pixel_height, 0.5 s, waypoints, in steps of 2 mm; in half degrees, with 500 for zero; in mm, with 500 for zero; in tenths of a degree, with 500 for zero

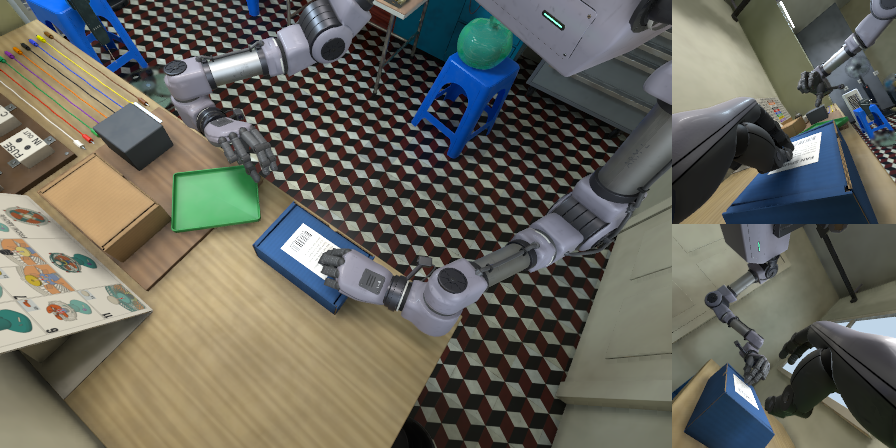R -119 553 392, 50 50 -71, 49 -83 -25, 59, tips 15 10 124, 24 84 126, 5 84 125, -11 40 66, -27 38 59. L 23 617 227, -61 69 39, 68 70 -20, 0, tips 15 -44 123, 21 -52 126, 5 -49 124, -11 -41 62, -27 -38 56. Base. Camera 1506, 5 89 45, 100 -6 0

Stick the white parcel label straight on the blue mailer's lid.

R261170476500500500499t500501500i500499500r500500500l500500500 L328261438500500500500t501499499i499508497m500502499r500500499l500500500 B500500500
